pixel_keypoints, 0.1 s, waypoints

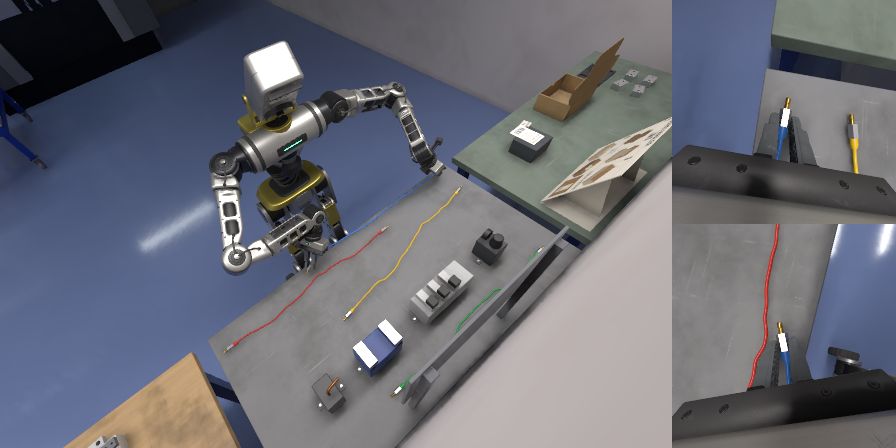R -95 151 1176, -10 87 48, -90 -29 34, 14. L 434 -225 1365, 54 21 82, 56 63 -53, 14. Base. Camera 1067, -12 -58 -81

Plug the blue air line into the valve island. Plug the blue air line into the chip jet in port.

R471504450474550453468548448 L591388456604410457601405452
